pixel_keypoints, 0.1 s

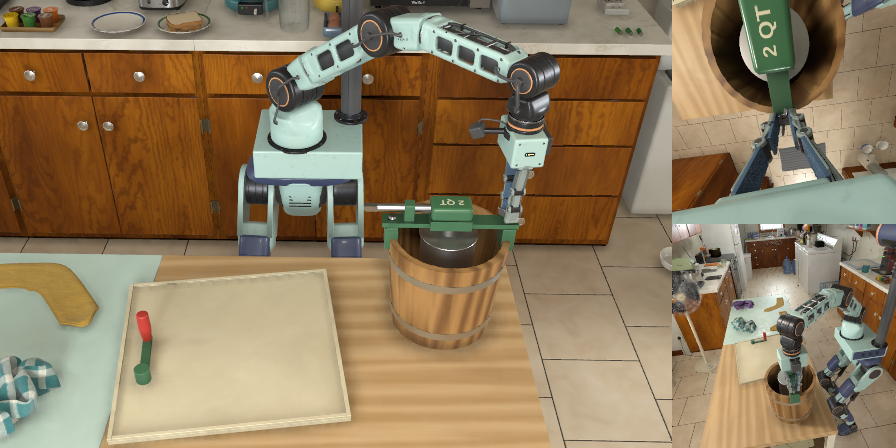R 335 -29 1425, 0 80 60, -9 -60 79, 18. Base. Camera 1117, 0 -80 -60

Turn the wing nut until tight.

R682397500671481505673472495 B500500500
